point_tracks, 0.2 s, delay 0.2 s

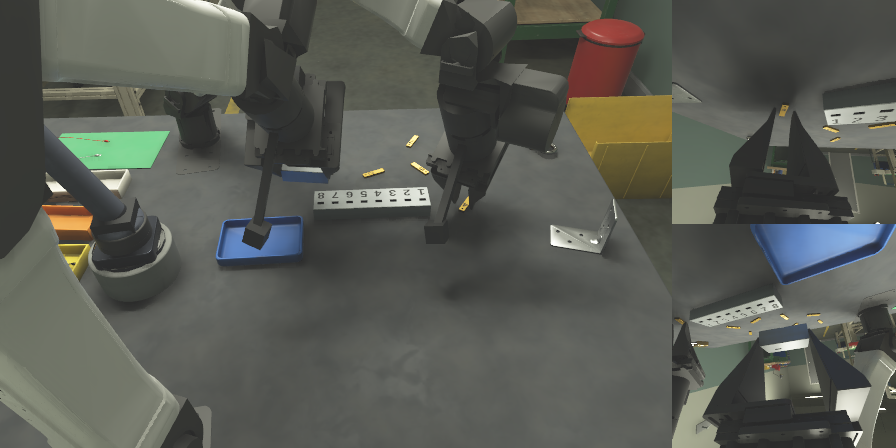R -41 -66 617, 15 7 99, -99 -6 15, 60. L 174 -33 666, 32 34 88, -82 -36 44, 22. Camera 458, -5 -73 -68
0: (277.3, 149.6, 0.499)
1: (333.7, 172.0, 0.611)
2: (271.9, 169.4, 0.623)
10: (453.2, 158.4, 0.560)
11: (448.7, 193.7, 0.675)
12: (477.3, 204.0, 0.657)

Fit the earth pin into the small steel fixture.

0: (277.3, 149.6, 0.499)
1: (329.7, 171.7, 0.612)
2: (275.8, 169.5, 0.622)
10: (453.2, 162.5, 0.565)
11: (448.8, 196.9, 0.680)
12: (477.3, 207.2, 0.661)
